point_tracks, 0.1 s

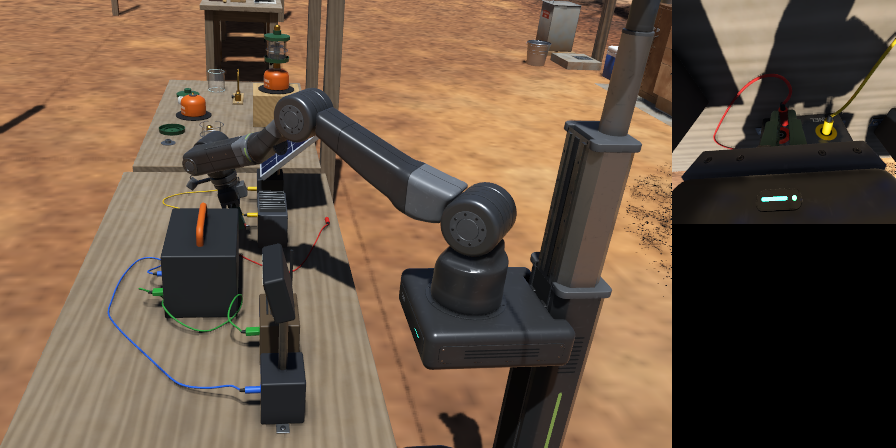R -260 -3 1773, 24 85 47, -11 -46 88, 11. Base. Camera 864, 6 -89 -45
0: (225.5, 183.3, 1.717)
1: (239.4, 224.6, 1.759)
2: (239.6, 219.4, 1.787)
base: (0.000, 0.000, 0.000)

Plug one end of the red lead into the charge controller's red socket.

0: (227.1, 183.3, 1.717)
1: (241.0, 223.7, 1.765)
2: (241.1, 220.3, 1.782)
